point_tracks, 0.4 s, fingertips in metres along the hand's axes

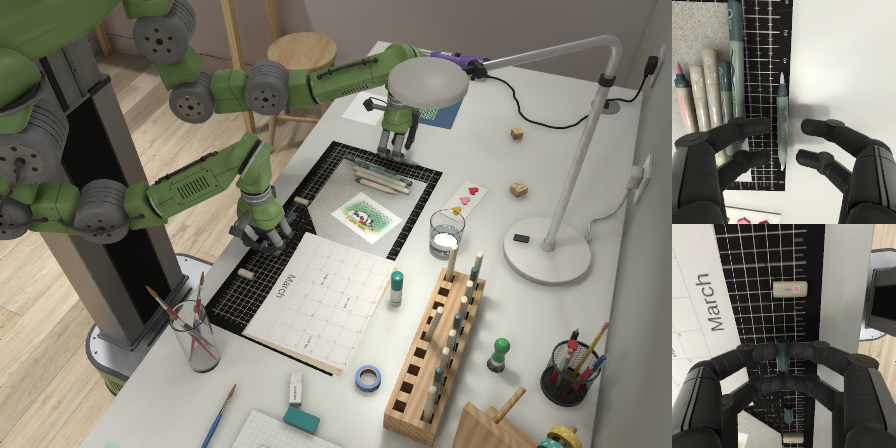R -150 47 1251, 4 68 73, -88 -32 34, 7, tips 18 -11 130, 18 11 130, -18 6 129, -18 -6 129. L 153 -179 1444, 3 68 73, 44 -67 60, 28, tips 18 23 131, 18 -20 131, -18 -21 131, -18 21 131. Base. Camera 973, -4 -68 -73
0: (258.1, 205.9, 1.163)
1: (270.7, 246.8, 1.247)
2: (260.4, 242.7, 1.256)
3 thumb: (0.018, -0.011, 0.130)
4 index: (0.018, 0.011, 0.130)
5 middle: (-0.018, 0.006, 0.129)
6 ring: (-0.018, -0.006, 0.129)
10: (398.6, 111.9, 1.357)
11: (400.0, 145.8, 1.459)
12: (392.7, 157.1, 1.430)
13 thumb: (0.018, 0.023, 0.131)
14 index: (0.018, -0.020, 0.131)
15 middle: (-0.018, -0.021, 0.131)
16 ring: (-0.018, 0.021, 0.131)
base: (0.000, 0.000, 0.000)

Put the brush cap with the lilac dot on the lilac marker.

0: (258.1, 205.9, 1.163)
1: (269.4, 246.3, 1.248)
2: (261.6, 243.3, 1.255)
3 thumb: (0.018, -0.002, 0.124)
4 index: (0.018, -0.004, 0.121)
5 middle: (-0.018, -0.008, 0.119)
6 ring: (-0.018, 0.008, 0.119)
10: (398.5, 112.2, 1.356)
11: (399.4, 146.8, 1.456)
12: (393.1, 156.6, 1.432)
13 thumb: (0.019, 0.021, 0.131)
14 index: (0.018, -0.018, 0.131)
15 middle: (-0.018, -0.019, 0.130)
16 ring: (-0.018, 0.018, 0.131)
